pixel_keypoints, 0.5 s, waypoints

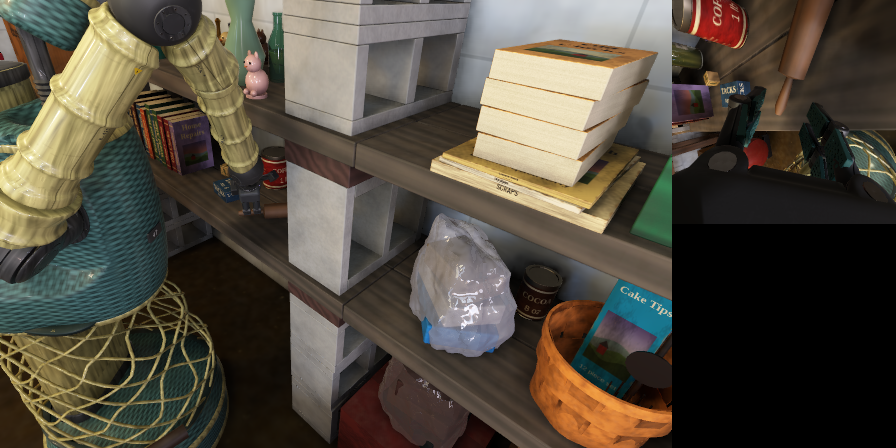R -259 -72 1190, -15 30 94, 15 95 -27, 56. Camera 701, 5 -84 -54

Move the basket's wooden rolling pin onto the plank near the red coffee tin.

R413440494414445495416480495
